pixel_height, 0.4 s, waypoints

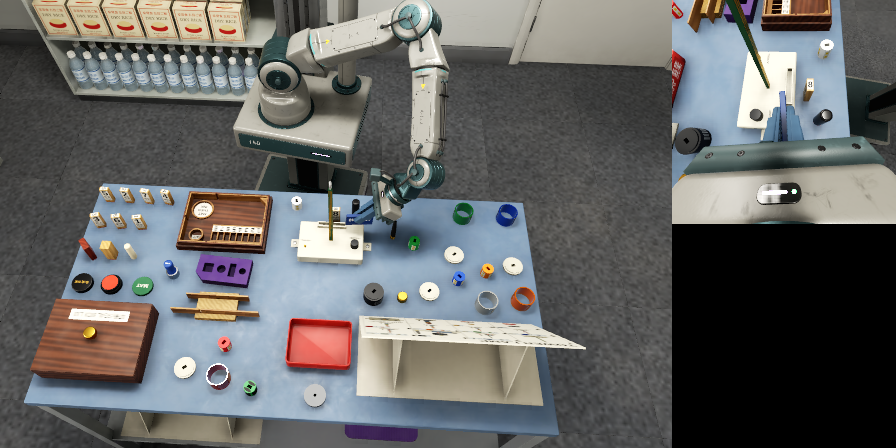R 59 1147 751, -66 75 -4, -6 -1 100, 7. Base. Camera 1234, 0 84 54, 100 0 0

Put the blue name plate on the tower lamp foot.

R334215086500512503493 B500500500
